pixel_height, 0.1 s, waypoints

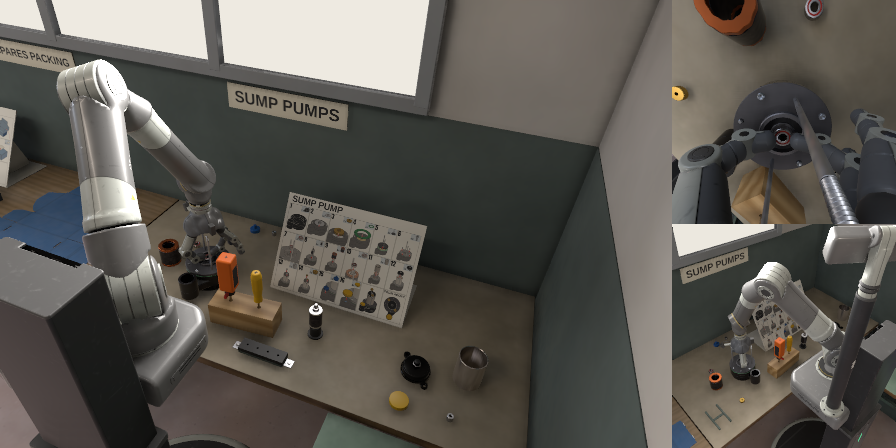R -350 944 1101, 0 100 0, 77 0 64, 16, tips 0 -22 158, 30 95 176, 0 17 160, -30 96 176. Base. Camera 1029, 3 59 81, 100 -4 0

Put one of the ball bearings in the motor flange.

R208258073500500501486t500518490i500499500m500472482r500501499 B500500500
